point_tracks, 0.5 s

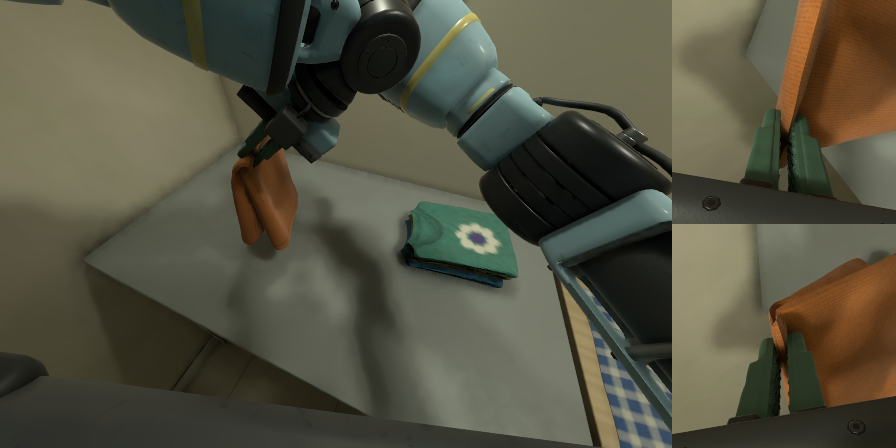R -117 -194 405, -75 42 51, 66 52 54, 8. L -121 -101 324, -74 34 58, 66 52 55, 8. Base. Head 6 49. Camera 1253, 0 -66 -75
0: (317.9, 64.0, 0.344)
1: (264.2, 109.7, 0.398)
2: (276.7, 121.7, 0.413)
10: (306.8, 98.2, 0.254)
11: (259.0, 159.2, 0.331)
12: (242.5, 146.1, 0.316)
base: (0.000, 0.000, 0.000)
head: (0.100, 0.851)

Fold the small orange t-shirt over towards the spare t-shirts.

0: (317.7, 64.1, 0.345)
1: (264.1, 109.8, 0.398)
2: (276.6, 121.7, 0.413)
10: (306.7, 98.3, 0.255)
11: (258.9, 159.2, 0.331)
12: (242.5, 146.1, 0.316)
base: (0.005, -0.023, -0.044)
